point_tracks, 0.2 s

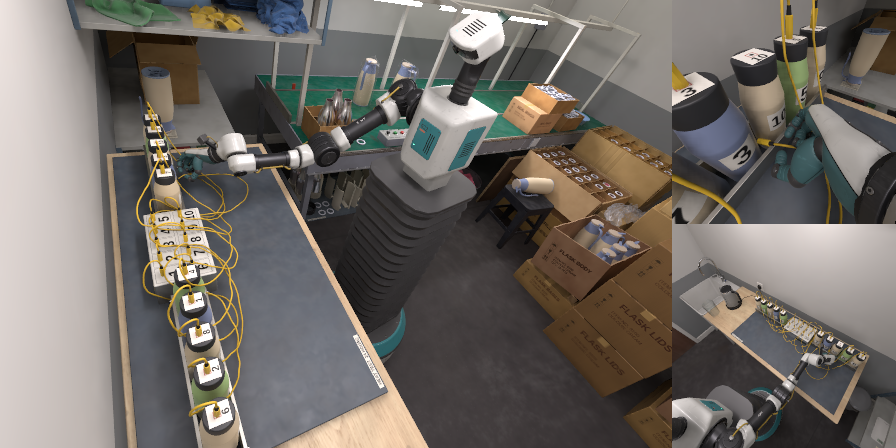R -524 -161 1163, -58 80 16, -71 -59 39, 12, tips 17 28 106, 17 66 108, 6 43 74, -10 40 66, -22 39 59. Base. Camera 870, 21 -70 -68
0: (199.7, 146.5, 1.145)
1: (184.0, 178.3, 1.157)
2: (179.0, 173.3, 1.170)
3: (0.017, 0.028, 0.106)
4: (0.017, 0.066, 0.108)
5: (0.006, 0.043, 0.074)
6: (-0.010, 0.040, 0.066)
7: (-0.022, 0.039, 0.059)
base: (0.000, 0.000, 0.000)

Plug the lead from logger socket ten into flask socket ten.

0: (198.7, 148.0, 1.146)
1: (183.0, 179.8, 1.158)
2: (178.0, 174.6, 1.171)
7: (-0.021, 0.039, 0.059)
